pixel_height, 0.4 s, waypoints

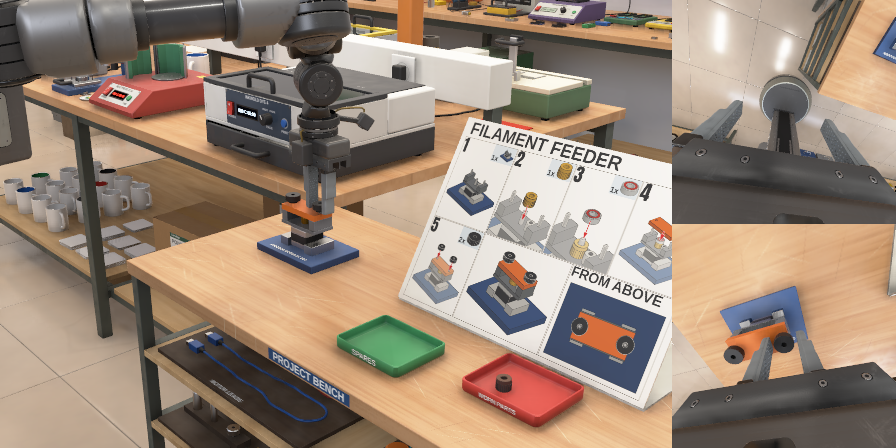R -31 494 1374, 0 100 0, 61 0 -79, 34. L -460 263 1510, 0 100 0, 73 0 -68, 110. Base. Camera 596, 0 36 93, 100 1 0

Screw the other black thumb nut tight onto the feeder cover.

R319203102500450500500 L071053333 B500500500
